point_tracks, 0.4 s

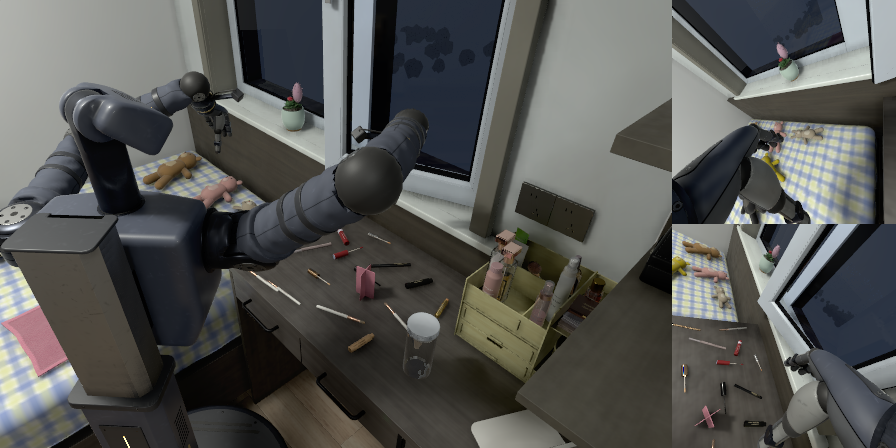R 137 -92 1087, 0 82 57, 5 -57 82, 96, tips 15 -12 123, 21 106 124, 4 106 125, -13 107 122, -28 104 102. L -334 -245 1327, 0 82 57, -5 57 -82, 96, tips 15 12 123, 21 -106 124, 4 -106 125, -13 -107 122, -28 -104 102. Base. Camera 880, 0 -82 -57
0: (395.5, 138.9, 1.018)
1: (392.9, 197.5, 1.039)
2: (390.4, 173.3, 1.134)
3: (0.015, -0.012, 0.123)
4: (0.021, 0.106, 0.124)
5: (0.004, 0.106, 0.125)
6: (-0.013, 0.107, 0.122)
7: (-0.028, 0.104, 0.102)
10: (215.7, 100.2, 1.258)
11: (216.7, 148.5, 1.279)
12: (226.8, 131.9, 1.374)
13: (0.015, 0.012, 0.123)
14: (0.021, -0.106, 0.124)
15: (0.004, -0.106, 0.125)
16: (-0.013, -0.107, 0.122)
17: (-0.028, -0.104, 0.102)
base: (0.000, 0.000, 0.000)

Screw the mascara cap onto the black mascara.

0: (395.3, 138.8, 1.018)
1: (392.8, 197.5, 1.039)
2: (390.3, 173.2, 1.134)
10: (215.5, 100.2, 1.258)
11: (216.5, 148.5, 1.279)
12: (226.7, 131.9, 1.374)
base: (0.000, 0.000, -0.241)
